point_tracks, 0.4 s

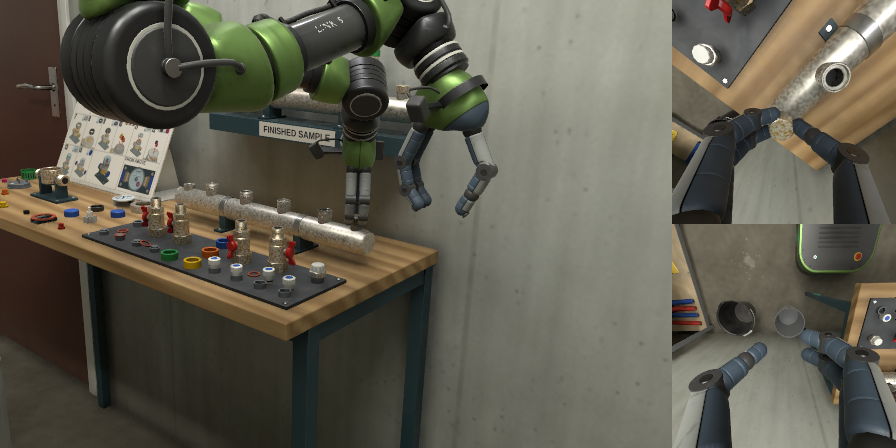R 129 -30 773, -4 96 27, -84 -18 51, 37, tips 0 -28 146, 12 27 147, -12 27 147. L 34 -15 1116, -4 96 27, 0 -27 96, 15, tips 0 16 144, 12 -13 145, -12 -19 146. Base. Camera 375, 3 -96 -28
0: (449.4, 98.7, 0.740)
1: (462.9, 202.5, 0.758)
2: (419.5, 195.0, 0.787)
3: (0.000, -0.028, 0.146)
4: (0.012, 0.027, 0.147)
5: (-0.012, 0.027, 0.147)
10: (358.0, 146.6, 1.083)
11: (354.0, 212.0, 1.132)
12: (354.7, 217.0, 1.099)
13: (0.000, 0.016, 0.144)
14: (0.012, -0.013, 0.145)
15: (-0.012, -0.019, 0.146)
base: (0.000, 0.000, 0.000)

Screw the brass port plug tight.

0: (449.4, 98.7, 0.740)
1: (462.8, 202.5, 0.758)
2: (419.5, 194.9, 0.788)
4: (0.012, 0.026, 0.147)
5: (-0.012, 0.026, 0.147)
10: (359.7, 145.4, 1.081)
11: (358.7, 212.0, 1.124)
12: (355.6, 214.8, 1.105)
13: (0.000, -0.006, 0.133)
14: (0.012, -0.001, 0.140)
15: (-0.012, 0.002, 0.138)
